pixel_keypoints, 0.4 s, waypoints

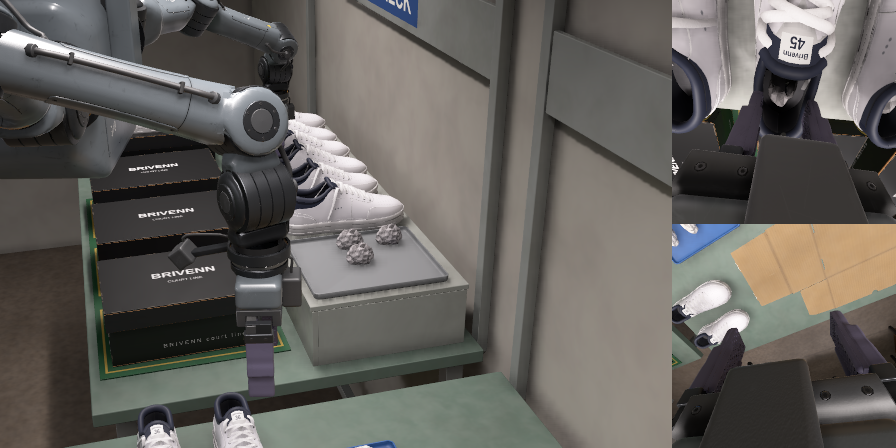R -84 158 1025, 0 91 41, 3 41 -91, 94. L -152 -195 2262, 0 91 41, 21 40 -89, 44. Base. Camera 1004, 0 -91 -42

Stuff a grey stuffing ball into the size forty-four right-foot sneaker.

R423564500 L447301470450377467446363473 B500500500
